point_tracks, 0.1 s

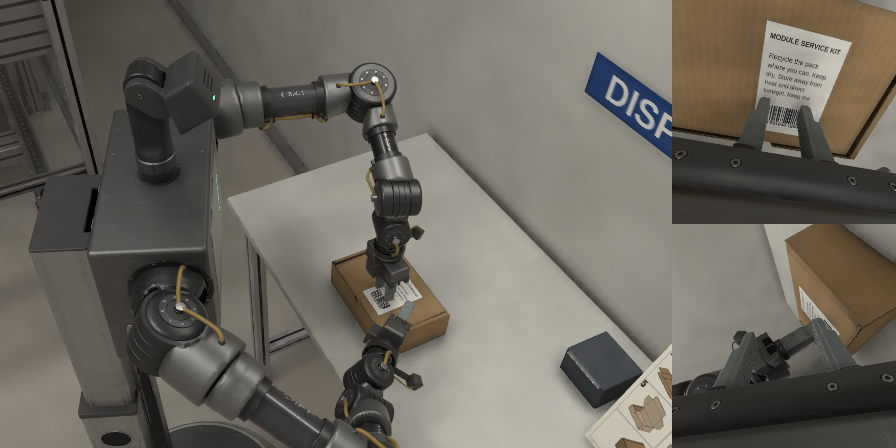R 138 197 1544, 37 -42 83, -34 76 55, 60. L 109 148 1670, -2 70 71, 45 65 -62, 31. Base. Camera 2260, 4 -70 -71
0: (382.7, 349.8, 1.445)
1: (408.7, 303.7, 1.522)
2: (393.7, 330.5, 1.566)
10: (387.4, 252.9, 1.584)
11: (389.2, 296.6, 1.654)
12: (378.1, 280.7, 1.686)
base: (0.000, 0.000, 0.000)

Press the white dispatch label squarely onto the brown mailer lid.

0: (382.4, 350.0, 1.444)
1: (408.4, 303.8, 1.521)
2: (393.4, 330.5, 1.565)
10: (379.1, 257.7, 1.582)
11: (381.3, 301.2, 1.652)
12: (370.4, 285.2, 1.683)
